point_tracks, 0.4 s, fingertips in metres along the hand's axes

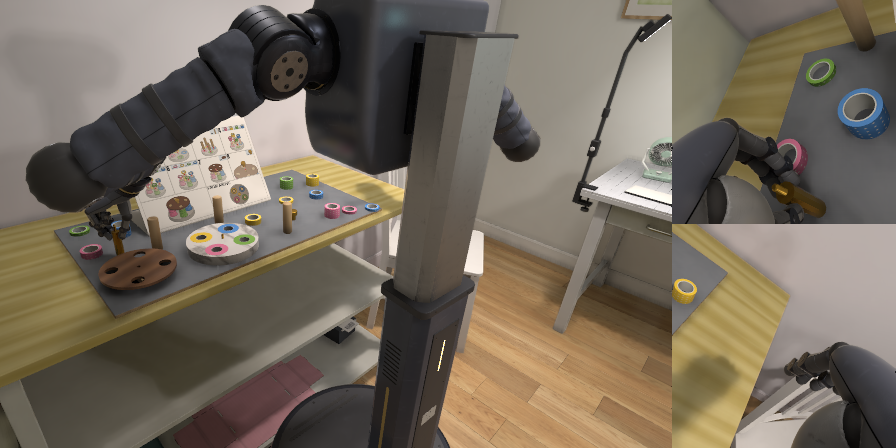R 255 -328 1314, -4 89 45, -64 -37 67, 96, tips 15 -12 123, 21 106 124, 4 106 125, -13 107 122, -28 104 102. L -518 23 971, -5 89 45, 99 8 -6, 12, tips 15 -35 123, 23 -63 125, 6 -61 124, -10 -43 56, -22 -42 51. Base. Camera 550, 4 -89 -45
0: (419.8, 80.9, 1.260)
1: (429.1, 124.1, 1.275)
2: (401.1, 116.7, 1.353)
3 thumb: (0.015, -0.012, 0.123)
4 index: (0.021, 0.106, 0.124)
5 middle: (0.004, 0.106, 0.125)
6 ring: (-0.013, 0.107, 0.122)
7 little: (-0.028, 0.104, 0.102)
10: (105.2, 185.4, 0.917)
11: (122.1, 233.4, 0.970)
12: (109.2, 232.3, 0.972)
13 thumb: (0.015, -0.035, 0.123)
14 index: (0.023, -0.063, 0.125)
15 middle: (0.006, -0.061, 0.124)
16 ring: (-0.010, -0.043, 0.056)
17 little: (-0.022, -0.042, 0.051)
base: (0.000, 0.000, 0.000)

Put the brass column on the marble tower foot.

10: (107.5, 169.0, 0.887)
11: (122.2, 219.3, 0.941)
12: (114.0, 218.4, 0.942)
13 thumb: (0.017, -0.040, 0.122)
14 index: (0.023, -0.057, 0.124)
15 middle: (0.006, -0.060, 0.123)
16 ring: (-0.011, -0.042, 0.056)
17 little: (-0.021, -0.041, 0.051)
